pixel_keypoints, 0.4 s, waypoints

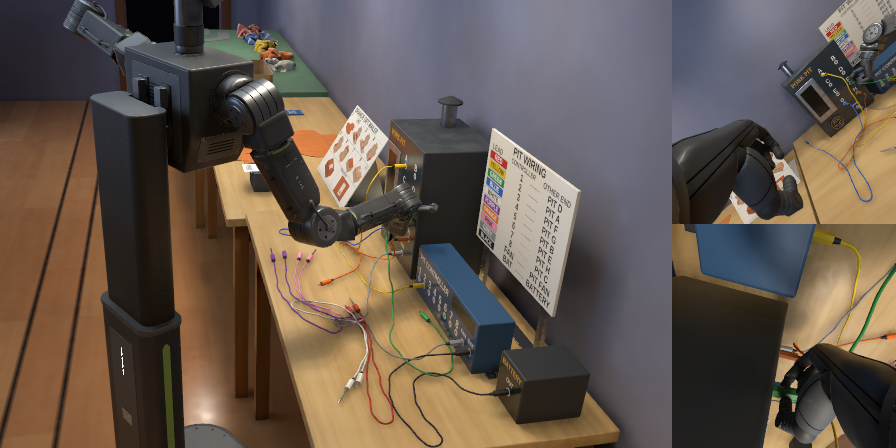R 192 -16 2031, 20 -27 94, -28 90 32, 0, tips 9 29 89, 15 47 92, 6 38 52, -9 36 47, -18 35 43. L -285 -298 2135, 28 84 47, -93 35 -7, 13, tips 14 -22 90, 14 -58 92, 5 -37 62, -8 -34 55, -18 -33 50. Base. Camera 994, 5 -91 -42

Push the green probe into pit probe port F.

R564509501570483500567497501t505497501i500506499m500499508r500499505l501498505 L389290500399349501407345500t500500500i500501500m500500499r500500500l500500500 B500501500
